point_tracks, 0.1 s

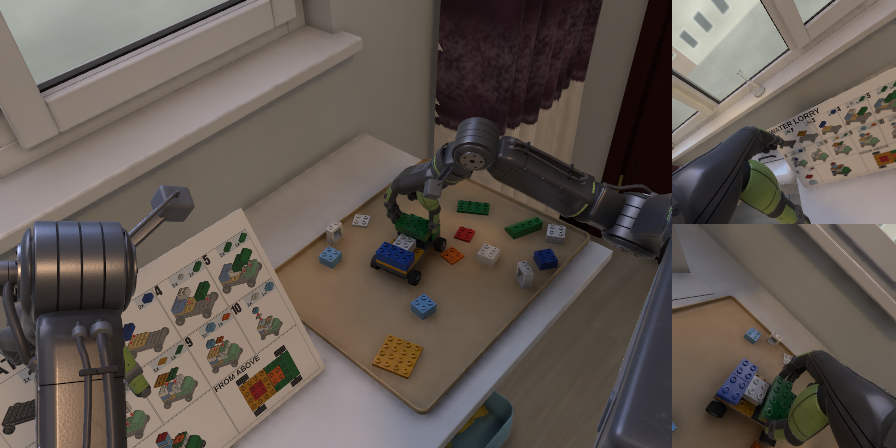R 141 -5 1096, 9 74 66, -81 -34 49, 57, tips 15 9 125, 23 81 125, 6 81 125, -10 43 56, -22 42 51. L -232 133 583, 10 73 67, 84 30 -45, 96, tips 15 12 123, 21 -106 124, 4 -106 125, -13 -107 122, -28 -104 102. Base. Camera 835, -9 -73 -67
0: (411.7, 167.7, 1.016)
1: (431.0, 227.5, 1.077)
2: (394.2, 213.4, 1.114)
3: (0.015, 0.009, 0.125)
4: (0.023, 0.081, 0.125)
5: (0.006, 0.081, 0.125)
6: (-0.010, 0.043, 0.056)
7: (-0.022, 0.042, 0.051)
10: (44.6, 276.4, 0.503)
11: (137.8, 384.5, 0.557)
12: (59.0, 336.1, 0.610)
13: (0.015, 0.012, 0.123)
14: (0.021, -0.106, 0.124)
15: (0.004, -0.106, 0.125)
16: (-0.013, -0.107, 0.122)
17: (-0.028, -0.104, 0.102)
base: (0.000, 0.000, 0.000)

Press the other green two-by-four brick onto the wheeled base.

0: (413.4, 165.9, 1.020)
1: (427.2, 225.9, 1.082)
2: (397.5, 214.5, 1.112)
3: (0.017, 0.048, 0.116)
4: (0.022, 0.060, 0.121)
5: (0.006, 0.063, 0.120)
6: (-0.010, 0.042, 0.056)
7: (-0.021, 0.042, 0.051)
10: (44.8, 276.3, 0.502)
11: (138.0, 384.4, 0.557)
12: (59.1, 335.9, 0.609)
